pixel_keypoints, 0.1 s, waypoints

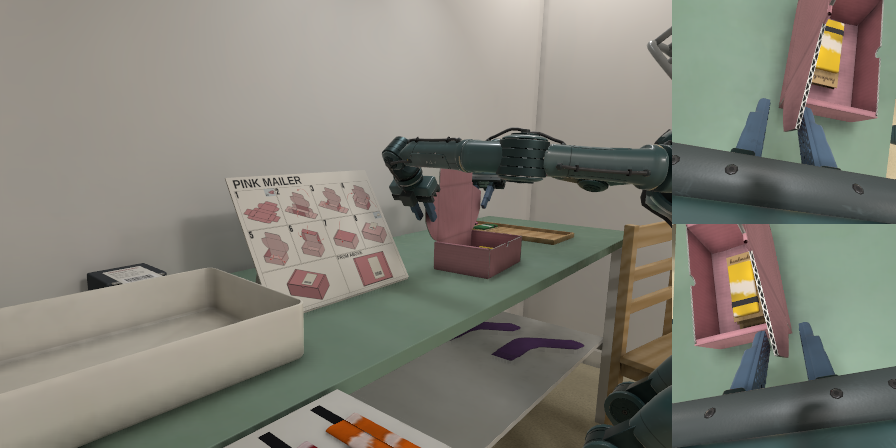R 435 -63 1442, -41 84 -36, -76 -9 64, 31. L 232 -22 1210, 42 68 60, 76 10 -64, 29. Base. Camera 331, 0 -99 -17

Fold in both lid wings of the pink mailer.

R651421499646469502633467498 L573435501596487503581485499 B500500500
